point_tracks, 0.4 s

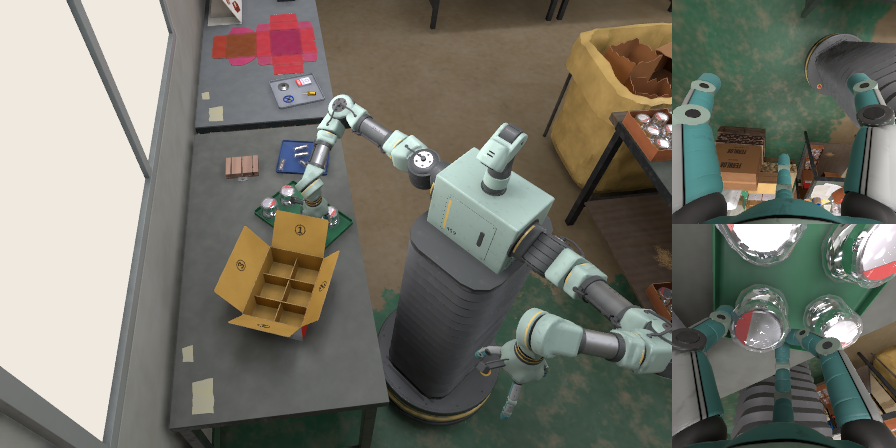R -60 0 1846, 12 54 83, 78 -57 26, 42, tips 0 -66 147, 8 4 147, -10 4 147. L 391 352 1127, 1 62 78, -67 -58 47, 142, tips 0 82 147, 71 -41 147, -71 -41 147. Base. Camera 2345, -1 -62 -78
0: (313.9, 204.5, 1.746)
1: (312.2, 227.8, 1.838)
2: (325.4, 218.3, 1.854)
3: (0.000, -0.066, 0.147)
4: (0.008, 0.004, 0.147)
5: (-0.010, 0.004, 0.147)
10: (523.4, 357.0, 1.033)
11: (479.2, 353.7, 1.165)
12: (538.9, 405.7, 1.089)
13: (0.000, 0.082, 0.147)
14: (0.071, -0.041, 0.147)
15: (-0.071, -0.041, 0.147)
base: (0.000, 0.000, 0.000)

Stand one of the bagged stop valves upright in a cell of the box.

0: (316.7, 191.7, 1.703)
1: (316.4, 215.1, 1.796)
2: (326.6, 207.7, 1.809)
3: (0.000, -0.046, 0.149)
4: (0.002, -0.009, 0.141)
5: (-0.004, -0.008, 0.141)
10: (524.0, 356.6, 1.033)
11: (479.7, 353.4, 1.165)
12: (539.4, 405.3, 1.089)
